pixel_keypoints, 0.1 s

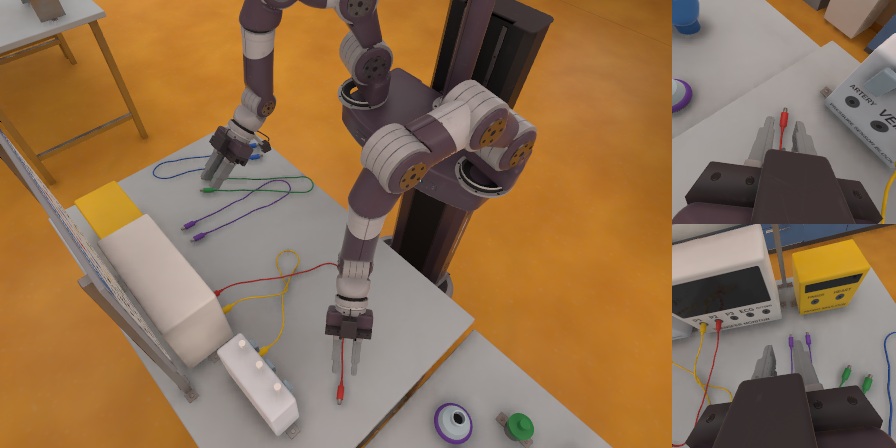R -306 -111 1041, -56 80 22, -68 -60 43, 28. L 19 301 893, -9 99 11, -99 -10 5, 28. Base. Camera 966, 2 -59 -80

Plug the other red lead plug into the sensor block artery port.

R400371500 L511640508 B500500500
